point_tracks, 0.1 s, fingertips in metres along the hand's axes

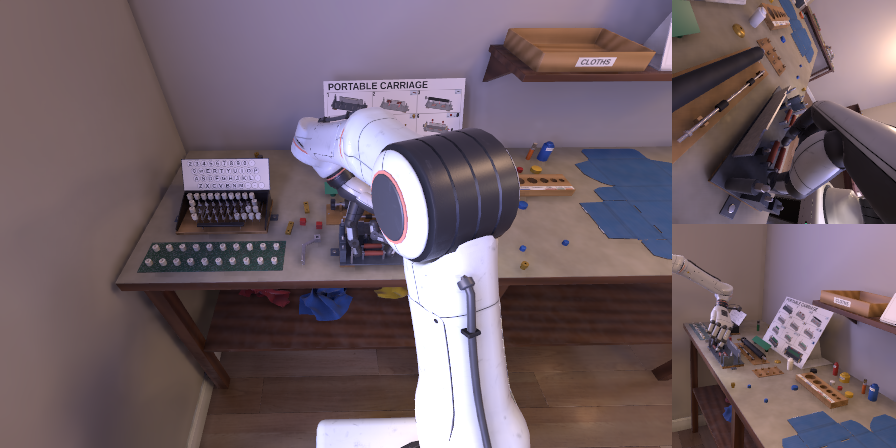R 93 60 768, 0 92 39, 100 -1 2, 36, tips 21 26 177, 21 105 178, 9 62 100, -14 58 89, -30 56 80. Base. Camera 628, 0 -71 -71
0: (375.8, 200.8, 0.720)
1: (361.9, 248.3, 0.767)
2: (385.2, 247.9, 0.768)
3 thumb: (0.021, 0.026, 0.177)
4 index: (0.021, 0.105, 0.178)
5 middle: (0.009, 0.062, 0.100)
6 ring: (-0.014, 0.058, 0.089)
7 little: (-0.030, 0.056, 0.080)
base: (0.000, 0.000, 0.000)

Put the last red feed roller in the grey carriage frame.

0: (376.4, 193.5, 0.712)
1: (361.4, 242.0, 0.759)
2: (386.7, 241.6, 0.759)
3 thumb: (0.021, 0.023, 0.177)
4 index: (0.021, 0.109, 0.178)
7 little: (-0.030, 0.056, 0.081)
